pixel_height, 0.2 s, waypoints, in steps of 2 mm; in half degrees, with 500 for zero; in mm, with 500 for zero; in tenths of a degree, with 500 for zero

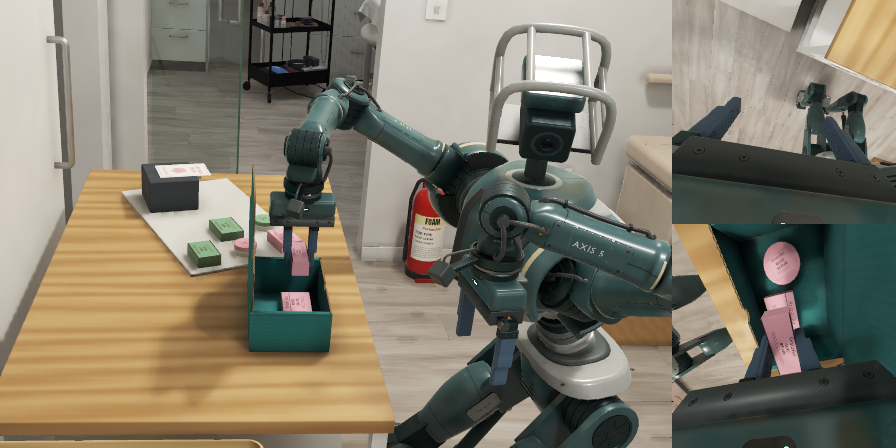R -14 671 1350, 0 100 1, -99 0 -11, 29. L 244 607 981, 0 100 0, -24 0 97, 110. Base. Camera 1639, 3 40 91, 100 -8 0

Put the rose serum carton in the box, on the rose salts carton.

R298262481500500500498 L480349516 B500500500
